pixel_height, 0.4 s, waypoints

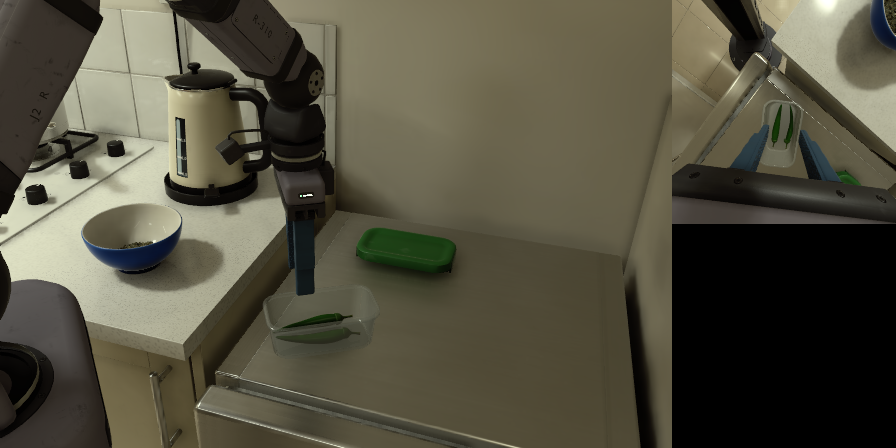R -47 479 735, 1 100 1, -21 -1 98, 55. Camera 598, 0 48 88, 100 0 0

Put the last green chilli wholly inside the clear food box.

R281254166499500500525
